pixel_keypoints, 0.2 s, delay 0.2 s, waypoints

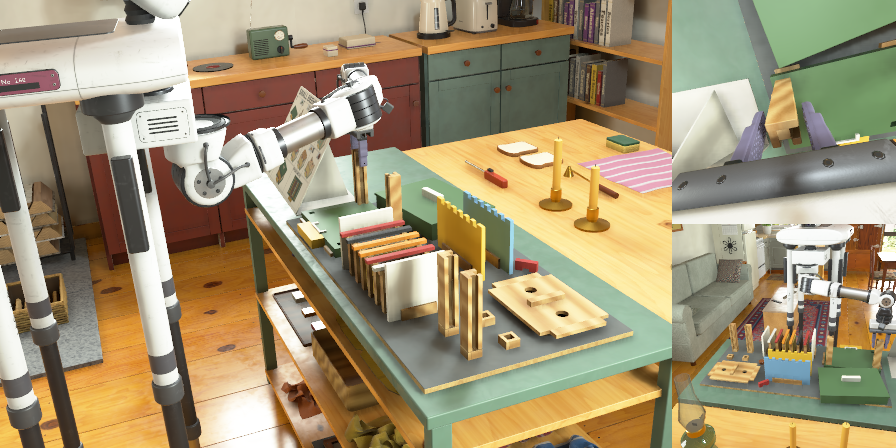R 63 -174 2051, 7 92 39, 33 35 -88, 44. Base. Camera 807, -7 -92 -39

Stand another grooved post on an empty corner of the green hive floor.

R520298478517360480528371476 B499500500
